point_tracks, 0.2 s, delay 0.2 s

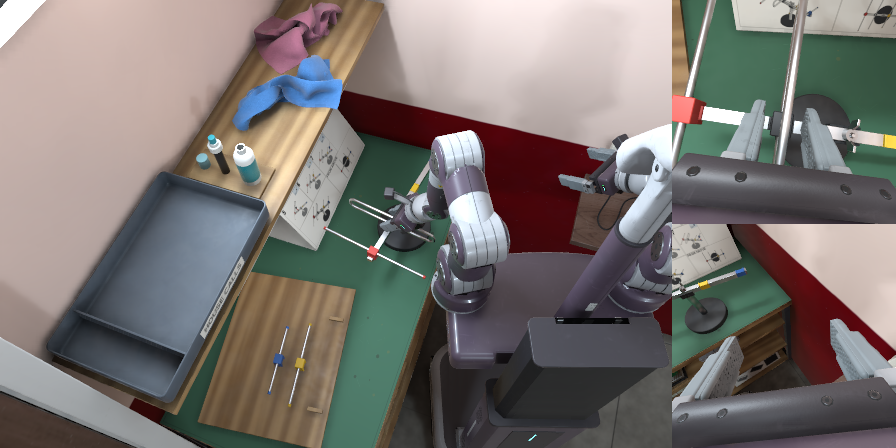R 589 -138 1352, -44 -25 86, 74 -64 19, 94. L 148 -11 1519, -42 17 89, 52 -76 39, 40. Base. Camera 1475, -9 -51 -86
0: (622.0, 174.5, 1.248)
1: (562.6, 180.6, 1.341)
2: (593.7, 151.3, 1.363)
10: (413.5, 210.5, 1.412)
11: (394.6, 210.7, 1.531)
12: (384.0, 227.3, 1.507)
base: (0.000, 0.000, 0.000)

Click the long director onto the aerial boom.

0: (621.8, 174.4, 1.248)
1: (562.5, 180.5, 1.341)
2: (593.5, 151.2, 1.363)
10: (411.2, 203.9, 1.373)
11: (390.7, 205.7, 1.491)
12: (380.9, 223.1, 1.466)
